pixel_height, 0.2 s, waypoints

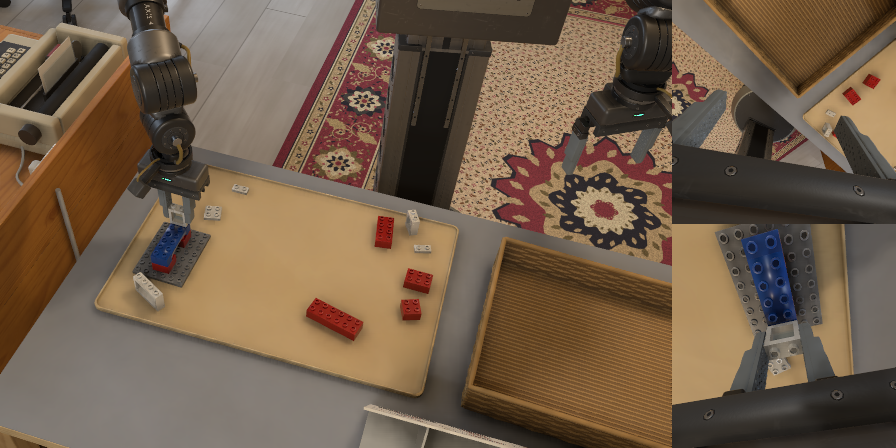R -215 1007 914, 0 100 0, -95 0 30, 31. L 460 753 833, 0 100 0, -96 0 -28, 110. Camera 1087, 5 74 67, 100 -7 0

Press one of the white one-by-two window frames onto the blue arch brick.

R178213075500500500488 L603158333
